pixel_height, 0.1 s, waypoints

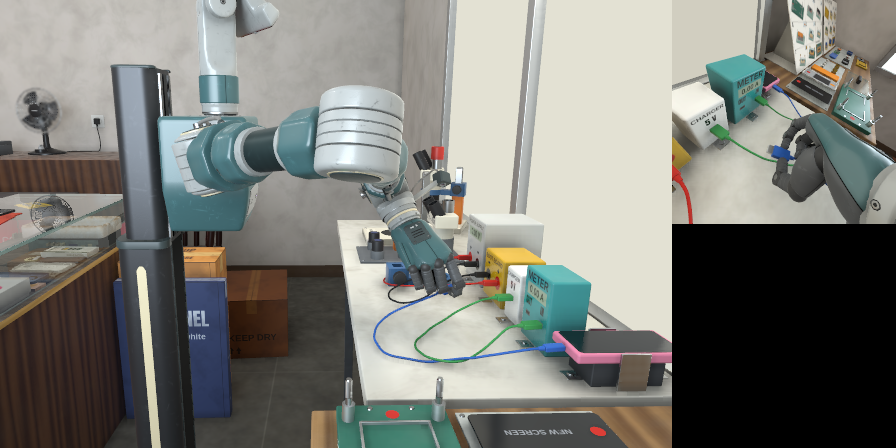R 190 299 770, 32 94 8, 25 0 -97, 4, tips 18 33 106, 22 59 109, 7 44 64, -10 42 57, -22 41 52. Base. Camera 358, 0 22 97, 100 -1 0

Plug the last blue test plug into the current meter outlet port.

R446299058501511495496t501511495i499486492m500500499r500501499l500501499 B500500500
